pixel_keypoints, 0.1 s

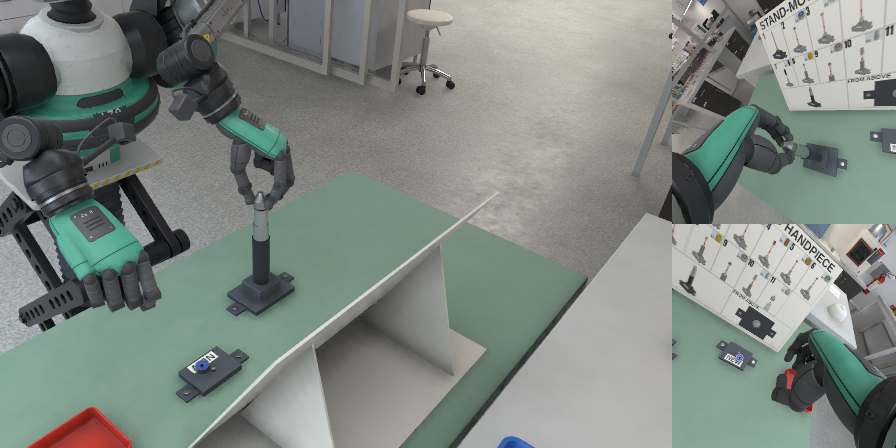R -252 95 744, 0 82 58, 77 37 -53, 11, tips 17 28 106, 18 66 107, 6 43 75, -9 40 66, -21 39 60. L -113 -40 905, -8 84 53, -100 -8 -2, 12, tips 14 -32 125, 24 -60 126, 6 -59 124, -10 -42 56, -22 -42 51. Base. Camera 656, 6 -83 -55

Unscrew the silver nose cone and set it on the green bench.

R275496499288606501305624498t500500500i500500500m500500500r500500500l500500500 L424348497418462493430457502t506484495i498510497m500506498r500501500l501501500 B500500500
